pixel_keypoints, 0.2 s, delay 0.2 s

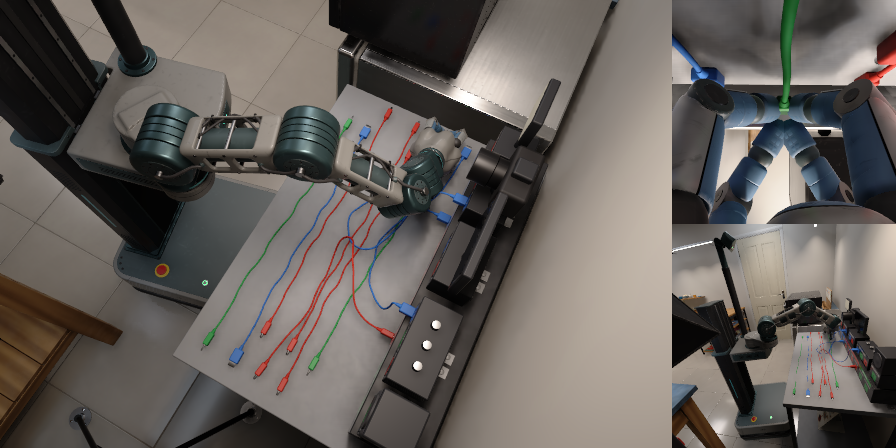R 255 -205 1158, 35 -45 82, -44 -85 -28, 5, tips 0 -16 155, 16 0 155, 0 8 151, -8 0 151. Base. Camera 1035, 2 -38 -93

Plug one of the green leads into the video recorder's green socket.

R597372413612354419609343421t500512494i480500488m500489493r511500493 B500500500
